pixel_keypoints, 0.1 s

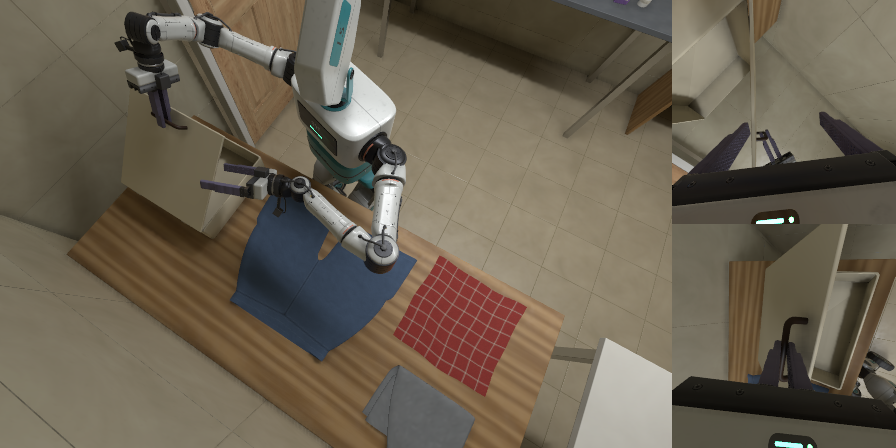R -537 -320 943, -21 65 73, 48 -58 66, 12. L -357 -146 907, -98 -17 8, -15 50 -85, 128. Base. Camera 1119, -1 -33 -94

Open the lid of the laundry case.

R309293470316353476322348470 L419436500368441500392414500 B500500500
